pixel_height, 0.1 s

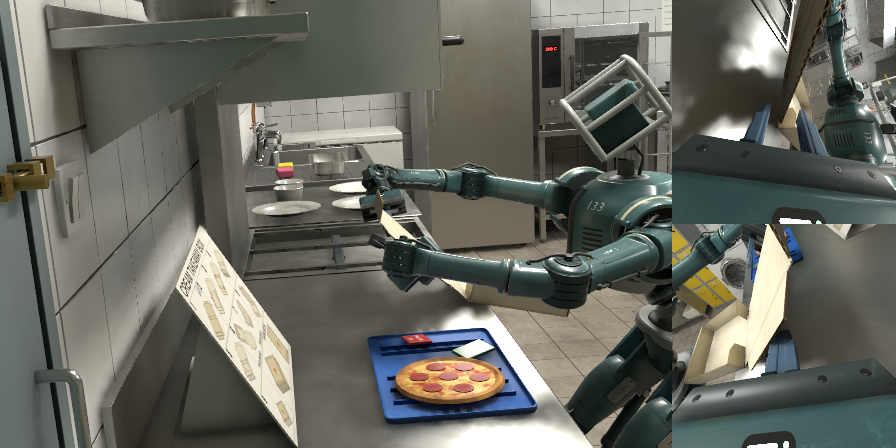R 101 446 1937, 10 49 -87, -99 15 -2, 0. L 161 470 1661, 33 35 88, 72 -69 1, 37. Base. Camera 575, -1 21 98, 100 7 0

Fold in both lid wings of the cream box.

R389229130500500500500 L425265106500501500487 B500500500
